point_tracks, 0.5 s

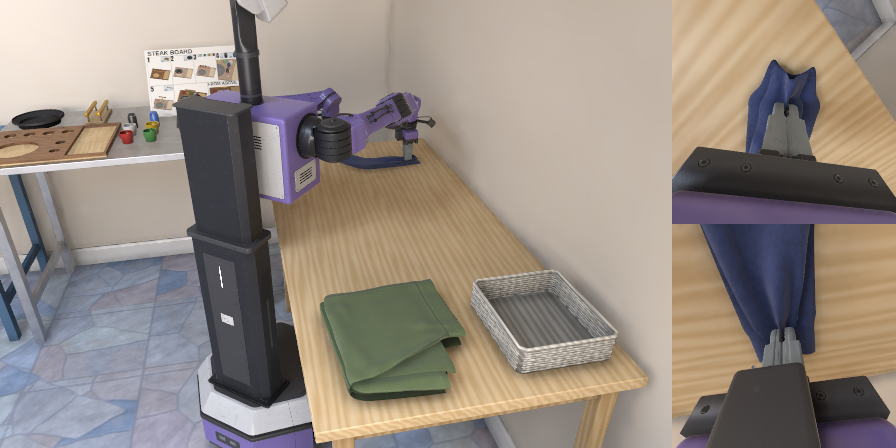R 274 -261 2081, 6 80 59, -23 -57 79, 4. L -12 -295 2155, 7 80 60, 71 -46 53, 4. Base. Camera 815, -2 -87 -49
0: (407.0, 126.4, 2.010)
1: (407.6, 156.4, 2.071)
2: (405.5, 153.4, 2.091)
10: (329.9, 121.0, 2.083)
11: (334.2, 147.4, 2.161)
12: (329.9, 149.7, 2.148)
base: (0.000, 0.000, 0.000)

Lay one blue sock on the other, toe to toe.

0: (407.9, 126.3, 2.016)
1: (408.1, 156.8, 2.072)
2: (405.9, 154.0, 2.092)
10: (330.6, 121.0, 2.090)
11: (334.4, 148.1, 2.164)
12: (329.9, 150.3, 2.150)
